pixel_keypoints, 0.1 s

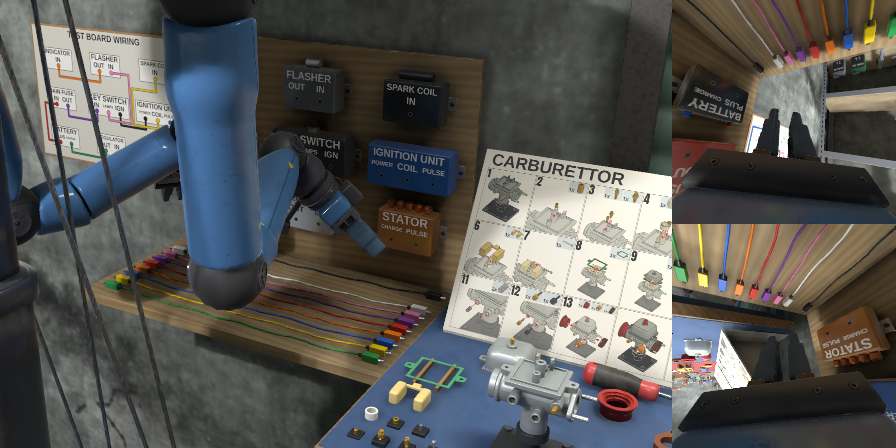R 63 34 1409, 67 65 37, -17 -36 92, 16. L -311 -62 1588, -31 38 87, -92 13 -38, 17. Base. Camera 677, 2 -93 -36

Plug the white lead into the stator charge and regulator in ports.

R500462516547543508546530508 L354413520329460512348456515 B500500500
